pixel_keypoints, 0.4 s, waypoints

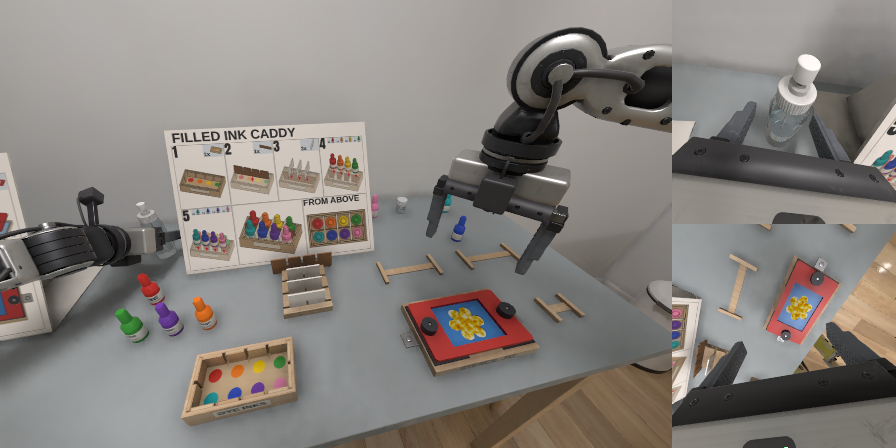R 197 29 344, 0 82 58, 77 37 -51, 110. L -404 26 548, -7 -7 100, 100 -4 7, 74. Base. Head -6 35. Camera 395, 0 -81 -58

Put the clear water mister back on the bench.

R671408498591502502691562495 L211517164315515249260520247 B500500500
